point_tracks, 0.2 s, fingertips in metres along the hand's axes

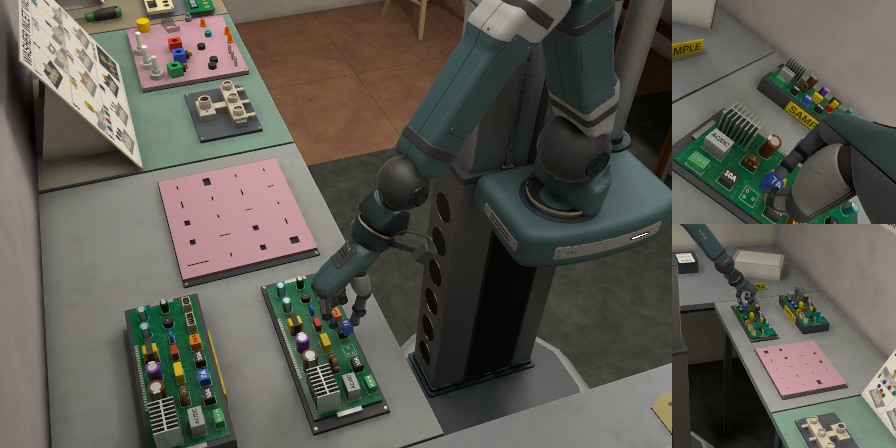R 14 148 1080, 10 81 58, -94 26 -20, 4, tips 15 33 124, 16 58 125, 6 45 62. Base. Camera 909, 0 -74 -67
0: (335.8, 259.0, 1.010)
1: (351.4, 318.4, 1.082)
2: (336.5, 323.0, 1.078)
3 thumb: (0.015, 0.033, 0.124)
4 index: (0.016, 0.058, 0.125)
5 middle: (0.006, 0.045, 0.062)
base: (0.000, 0.000, 0.000)

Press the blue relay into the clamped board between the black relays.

0: (337.4, 273.9, 1.027)
1: (351.7, 331.7, 1.099)
2: (339.5, 335.7, 1.095)
3 thumb: (0.016, 0.043, 0.121)
4 index: (0.018, 0.048, 0.122)
5 middle: (0.006, 0.045, 0.063)
